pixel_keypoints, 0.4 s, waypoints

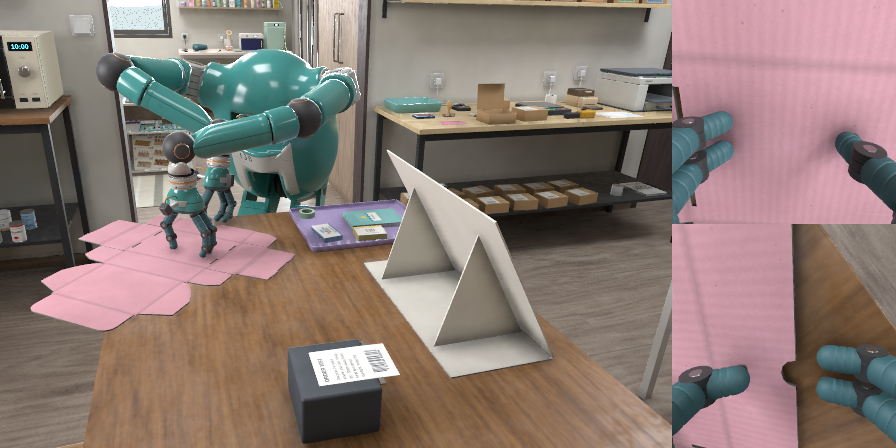R -319 -3 1399, -10 98 15, 35 -11 93, 42, tips 0 -30 129, 12 28 131, -12 28 131. L -342 53 1246, -1 93 36, -93 -14 34, 72, tips 0 45 145, 12 -44 146, -12 -44 146. Base. Camera 545, 2 -93 -38

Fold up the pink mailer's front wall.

R398437488388509486402503492t500500500i500500500m500500500 L351470506341537506371546508t500499501i500501501m500501501 B500500500
